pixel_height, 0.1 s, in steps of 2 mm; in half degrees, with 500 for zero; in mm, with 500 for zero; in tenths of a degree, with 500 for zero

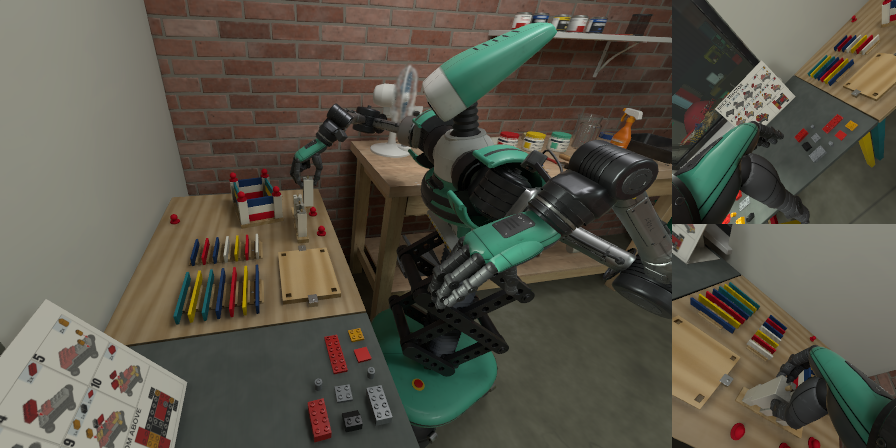R -77 406 923, 1 100 1, -98 2 -21, 25, tips 15 26 124, 23 66 125, 6 66 125, -10 42 56, -22 42 51. L 216 317 350, 0 100 -1, 100 0 6, 96, tips 15 12 123, 21 -106 124, 4 -106 125, -13 -107 122, -28 -104 102. Base. Camera 1385, 2 52 86, 100 -3 0

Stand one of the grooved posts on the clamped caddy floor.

R311193483500500499485t501513497i499494499m500494498r500500500l501499500 L473288534 B500500500
